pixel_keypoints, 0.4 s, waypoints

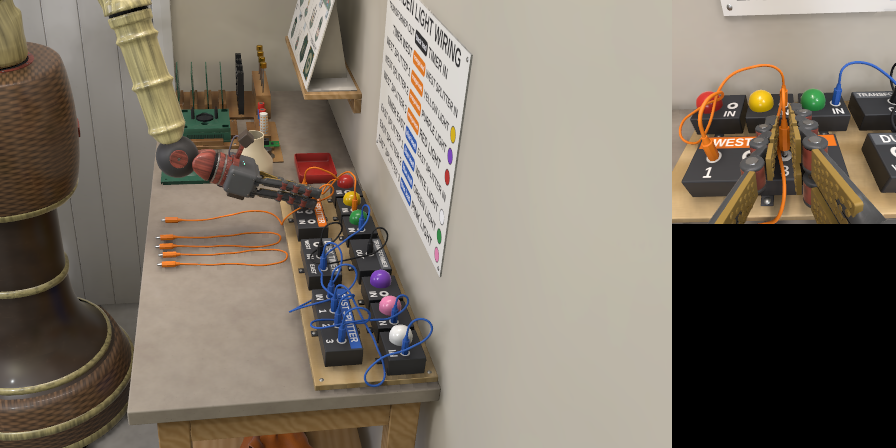R -56 -60 1560, 91 26 32, 16 50 -85, 11. Base. Camera 831, 5 -86 -51

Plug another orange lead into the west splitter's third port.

R413435502466455501468463504 B500500500
